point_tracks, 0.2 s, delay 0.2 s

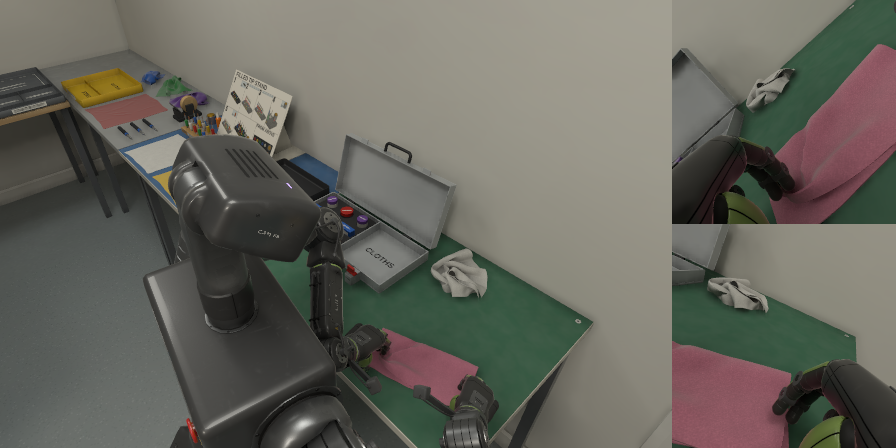R 267 383 973, -6 48 88, 65 -65 40, 41, tips 15 19 124, 24 74 125, 6 75 125, -10 40 66, -21 39 59. L 90 320 1062, 14 61 78, -66 65 -39, 40, tips 15 -19 125, 24 -75 125, 7 -74 125, -10 -40 66, -21 -39 60. Base. Camera 937, -2 -79 -62
0: (475.6, 390.5, 0.867)
1: (449.4, 409.8, 0.961)
2: (464.6, 387.5, 0.985)
3: (0.015, 0.019, 0.124)
4: (0.024, 0.074, 0.125)
5: (0.006, 0.075, 0.125)
6: (-0.010, 0.040, 0.066)
7: (-0.021, 0.039, 0.059)
10: (368.6, 336.2, 0.968)
11: (364.9, 366.9, 1.050)
12: (380.6, 347.6, 1.073)
13: (0.015, -0.019, 0.125)
14: (0.024, -0.075, 0.125)
15: (0.007, -0.074, 0.125)
16: (-0.010, -0.040, 0.066)
17: (-0.021, -0.039, 0.060)
base: (0.000, 0.000, 0.000)

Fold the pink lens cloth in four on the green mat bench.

0: (479.2, 390.4, 0.856)
1: (450.0, 411.3, 0.946)
2: (464.6, 388.8, 0.973)
3: (0.015, 0.018, 0.125)
4: (0.024, 0.075, 0.126)
10: (365.3, 337.9, 0.961)
11: (360.9, 369.9, 1.040)
12: (377.2, 350.7, 1.065)
13: (0.015, -0.019, 0.124)
14: (0.023, -0.075, 0.126)
17: (-0.022, -0.039, 0.059)
